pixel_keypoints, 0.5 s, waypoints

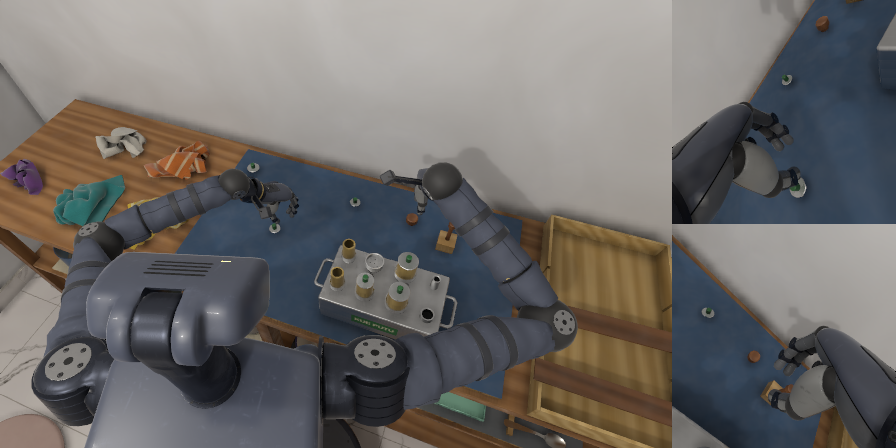R 204 -49 976, 1 59 81, 17 -80 58, 25, tips 14 27 124, 24 67 125, 7 66 125, -10 41 66, -22 39 59. L -148 -23 1143, 1 59 81, -78 51 -36, 28, tips 15 -25 124, 24 -68 125, 6 -68 125, -10 -40 66, -22 -39 60. Base. Camera 1029, -1 -59 -81

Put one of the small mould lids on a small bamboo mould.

R591416500582481498583456502t500500500i500500500r500500500l500500499 L431452559431496556442485553t500501500i500500500m499500500r500500500l500500500 B500500500
